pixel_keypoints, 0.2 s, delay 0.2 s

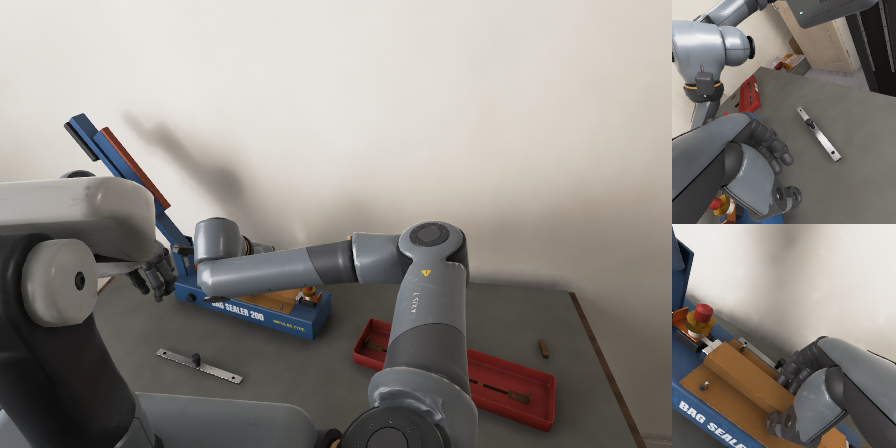R -173 125 891, 3 81 59, 33 -56 76, 30, tips 17 25 123, 26 71 124, 6 71 124, -14 42 56. L -366 132 832, 7 85 53, -92 -15 35, 25, tips 17 -26 124, 25 -68 125, 6 -67 125, -13 -40 66. Camera 673, -2 -84 -55

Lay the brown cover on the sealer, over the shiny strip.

R410516496412595494424569499t500496500i500500500m500500500r500500501 L297523500t500500500i500500500m500499500r500500500
